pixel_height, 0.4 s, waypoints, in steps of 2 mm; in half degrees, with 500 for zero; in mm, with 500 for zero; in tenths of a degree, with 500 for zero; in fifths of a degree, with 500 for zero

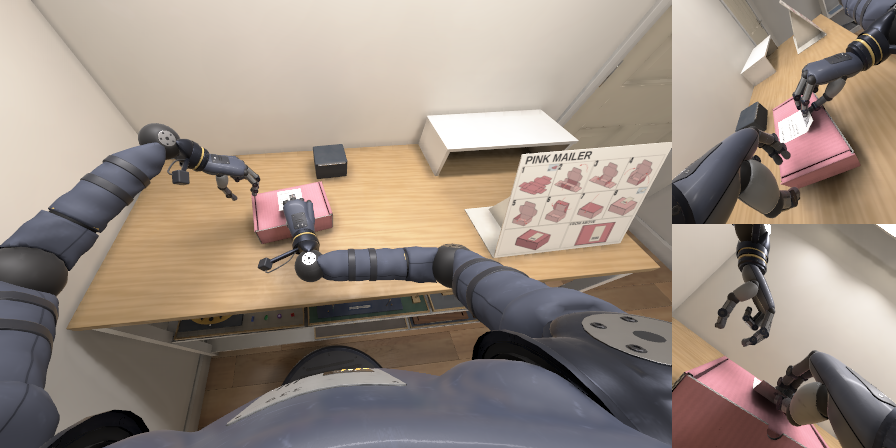R -131 514 423, -21 64 74, -17 -77 61, 0, tips 15 42 123, 23 53 125, 5 52 124, -10 43 56, -22 42 51. L -269 480 451, 1 100 0, -90 2 -43, 40, tips 15 -19 124, 23 -74 125, 6 -74 125, -10 -41 66, -21 -39 59. Base. Head -10 55. Camera 1412, 0 81 58, 100 0 0

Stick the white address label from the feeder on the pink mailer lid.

R291208448500500500500t500515494i499491496m500492496r499500501l501500501 L243193466500500500501t500500500i500500500r500500500l501500501 B500500500
